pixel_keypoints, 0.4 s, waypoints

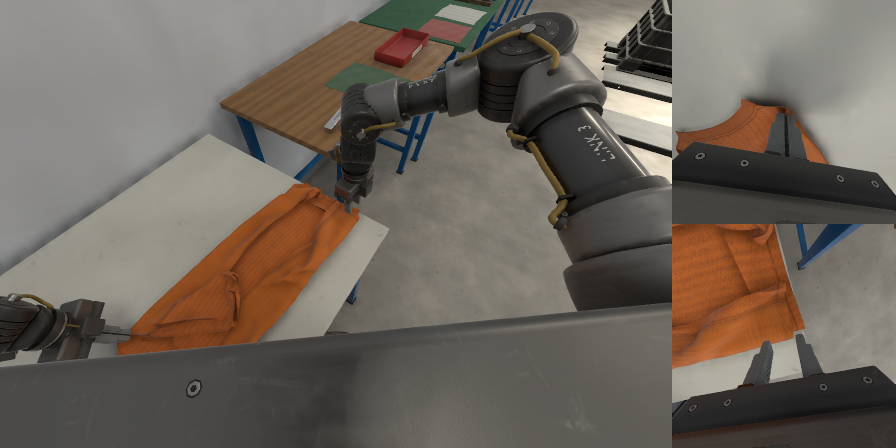R 48 -57 682, 1 53 85, 61 -67 42, 33. L -489 256 540, 20 49 85, -19 -83 52, 2. Base. Head -5 58. Camera 621, 0 -53 -85

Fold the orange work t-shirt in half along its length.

L224657500289652507284678494 B500500500
